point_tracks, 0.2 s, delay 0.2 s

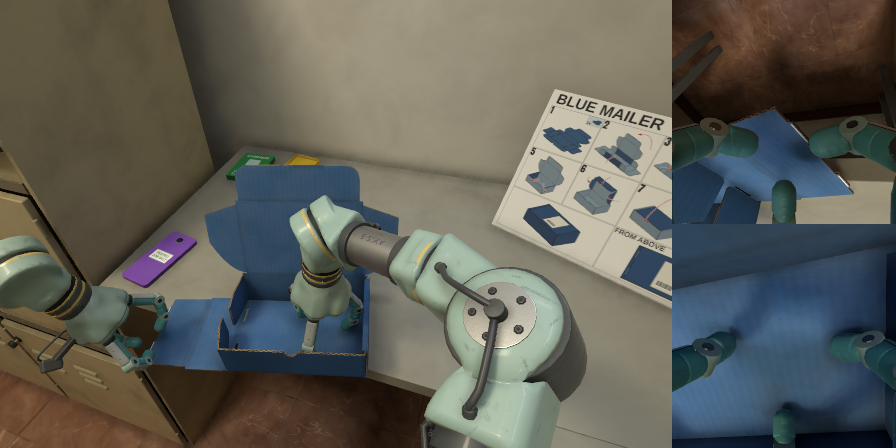R -28 180 715, -5 72 69, 70 52 -49, 75, tips 0 -47 146, 39 22 145, -39 23 146. L -314 202 706, 43 59 69, -90 19 40, 40, tips 0 28 133, 24 -14 133, -24 -14 133. Base. Camera 615, -5 -77 -64
0: (320.7, 284.6, 0.632)
1: (300.7, 310.7, 0.738)
2: (338.5, 346.1, 0.691)
3: (0.000, -0.047, 0.146)
4: (0.039, 0.022, 0.145)
5: (-0.039, 0.023, 0.146)
10: (92.0, 310.6, 0.624)
11: (137.9, 343.4, 0.718)
12: (163.2, 340.9, 0.694)
13: (0.000, 0.028, 0.133)
14: (0.024, -0.014, 0.133)
15: (-0.024, -0.014, 0.133)
base: (0.000, 0.000, 0.000)

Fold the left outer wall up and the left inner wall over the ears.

0: (326.2, 291.4, 0.648)
1: (299.8, 314.3, 0.755)
2: (343.9, 356.0, 0.701)
3: (0.000, -0.046, 0.146)
4: (0.064, 0.029, 0.146)
5: (-0.039, 0.022, 0.147)
10: (90.1, 318.2, 0.616)
11: (136.6, 350.1, 0.710)
12: (162.6, 346.6, 0.688)
